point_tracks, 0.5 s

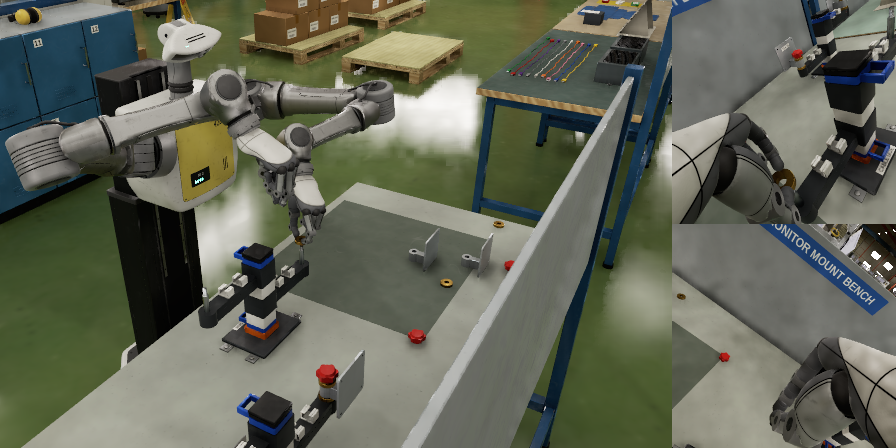R -112 -49 1262, -1 87 50, 86 26 -43, 0, tips 17 43 132, 18 56 135, 7 48 73, -11 45 65. L -88 34 1508, -17 90 39, -54 -42 73, 9, tips 18 -38 121, 18 -77 122, 7 -49 68, -11 -47 60. Base. Camera 940, 1 -87 -50
0: (276.5, 142.4, 1.202)
1: (274.7, 197.1, 1.266)
2: (283.0, 199.5, 1.258)
3: (0.017, 0.043, 0.132)
4: (0.018, 0.056, 0.135)
5: (0.007, 0.048, 0.073)
6: (-0.011, 0.045, 0.065)
10: (305.4, 190.9, 1.461)
11: (295.0, 234.8, 1.518)
12: (300.9, 240.0, 1.498)
13: (0.018, -0.038, 0.121)
14: (0.018, -0.077, 0.122)
15: (0.007, -0.049, 0.068)
16: (-0.011, -0.047, 0.060)
base: (0.000, 0.000, 0.000)

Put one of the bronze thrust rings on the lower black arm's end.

0: (276.6, 142.4, 1.202)
1: (274.8, 197.1, 1.267)
2: (283.0, 199.5, 1.258)
3: (0.017, 0.045, 0.132)
4: (0.019, 0.053, 0.135)
6: (-0.011, 0.044, 0.065)
10: (307.7, 194.5, 1.471)
11: (295.7, 239.2, 1.521)
12: (299.8, 242.8, 1.506)
13: (0.017, -0.070, 0.102)
14: (0.027, -0.033, 0.093)
15: (0.007, -0.048, 0.068)
